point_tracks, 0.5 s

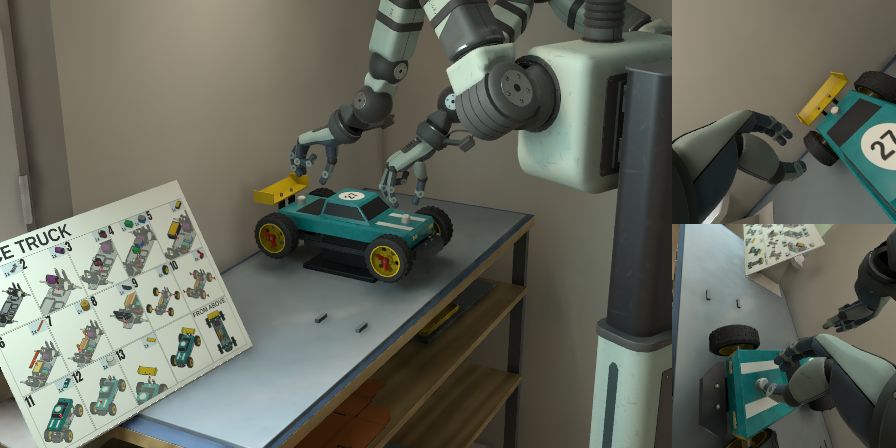R 128 -44 1870, 1 94 34, -98 6 -16, 26, tips 12 20 104, 20 59 106, 6 58 105, -8 34 55. L -44 -92 1869, -18 88 43, 85 36 -39, 34, tips 13 -16 104, 20 -63 105, 5 -63 105, -8 -34 56. Base. Camera 772, -1 -94 -35
0: (405.0, 136.8, 1.830)
1: (415.9, 198.4, 1.874)
2: (391.8, 199.9, 1.867)
3: (0.012, 0.020, 0.104)
4: (0.020, 0.059, 0.106)
5: (0.006, 0.058, 0.105)
6: (-0.008, 0.034, 0.055)
10: (322.9, 113.5, 1.818)
11: (323.6, 178.5, 1.859)
12: (299.5, 168.5, 1.880)
13: (0.013, -0.016, 0.104)
14: (0.020, -0.063, 0.105)
15: (0.005, -0.063, 0.105)
16: (-0.008, -0.034, 0.056)
base: (0.000, 0.000, 0.000)

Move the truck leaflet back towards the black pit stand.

0: (403.2, 137.6, 1.826)
1: (414.4, 199.2, 1.871)
2: (390.0, 200.8, 1.863)
4: (0.021, 0.058, 0.106)
6: (-0.008, 0.034, 0.054)
10: (320.8, 114.6, 1.814)
11: (321.7, 179.6, 1.856)
12: (297.5, 169.6, 1.877)
base: (-0.026, 0.082, 0.212)
